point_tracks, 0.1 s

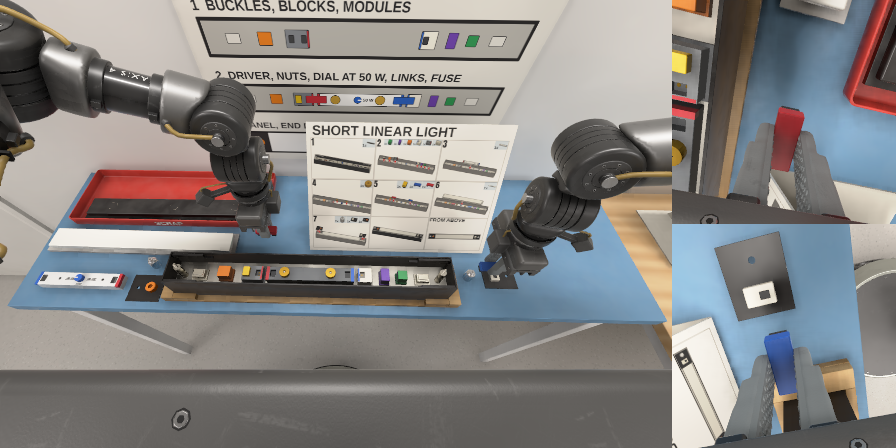R 325 84 607, 0 54 84, -2 84 -54, 17. L -155 9 648, 0 54 84, 2 -84 54, 17. Base. Head 0 57. Camera 1498, 0 -54 -84
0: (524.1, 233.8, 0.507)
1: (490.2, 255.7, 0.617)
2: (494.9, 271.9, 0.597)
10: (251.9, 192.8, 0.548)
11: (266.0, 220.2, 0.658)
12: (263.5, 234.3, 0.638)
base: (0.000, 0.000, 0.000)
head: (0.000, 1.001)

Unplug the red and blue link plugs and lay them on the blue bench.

0: (544.5, 236.4, 0.519)
1: (508.2, 258.8, 0.628)
2: (512.2, 271.3, 0.612)
10: (254.9, 197.8, 0.568)
11: (267.9, 224.7, 0.677)
12: (266.1, 235.7, 0.661)
